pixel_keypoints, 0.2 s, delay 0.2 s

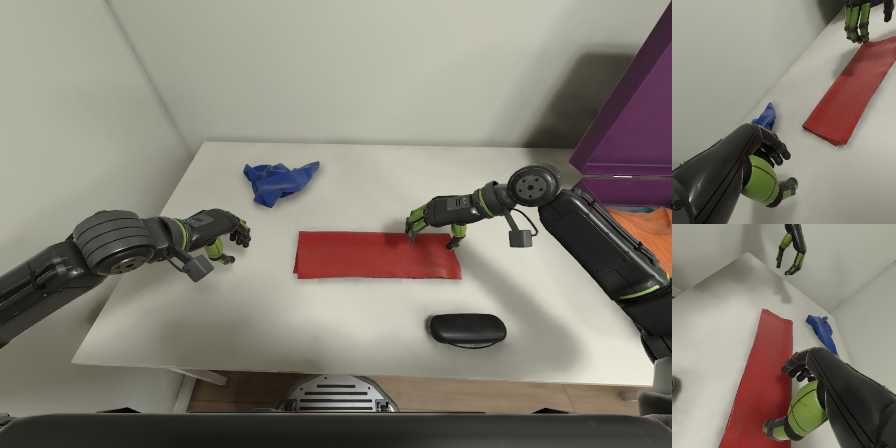R 216 39 577, -2 60 80, -96 -24 16, 70, tips 15 4 124, 21 89 126, 4 90 125, -13 90 122, -28 92 108. L -207 54 525, 5 55 84, -42 77 -48, 26, tips 15 -26 124, 21 -67 125, 4 -67 125, -12 -68 122, -27 -70 109. Base. Head 0 52. Camera 586, 0 -62 -79

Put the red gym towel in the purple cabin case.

R577469537582523538546516524t500500500i500499500r500500500l500500500 L374488500t500500500i500500500m500500500l500500500 B500500500 E499500
